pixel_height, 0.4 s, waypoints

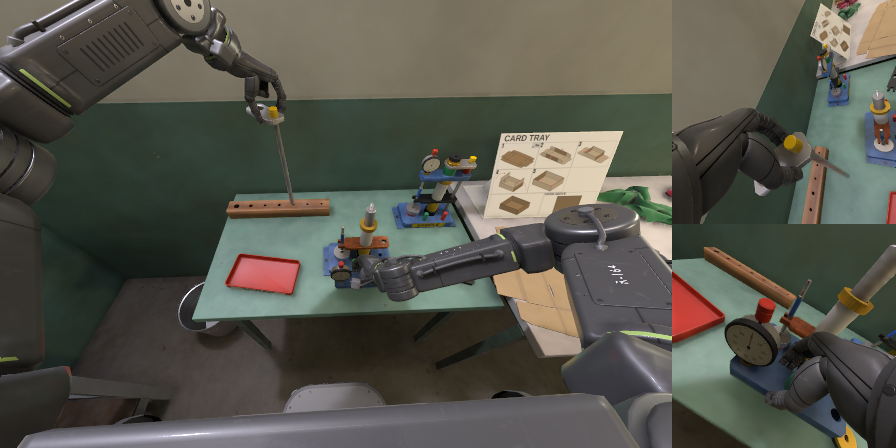R 61 587 289, -27 96 -6, -7 4 100, 35, tips 13 14 105, 18 62 105, 3 62 106, -10 62 102, -23 61 92. L -141 217 485, 0 100 -1, -68 0 -73, 35, tips 13 -15 104, 19 -62 105, 5 -62 105, -8 -36 47, -18 -35 43. Base. Head -3 50. Camera 687, 0 77 64, 100 0 0

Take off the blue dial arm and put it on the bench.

R355285045500500500485t500533489i500482495m500490497r500495499l500497500 L268112472500500500485t503462485i499519494m500519493r500501500l500500500 B500500500 E500500
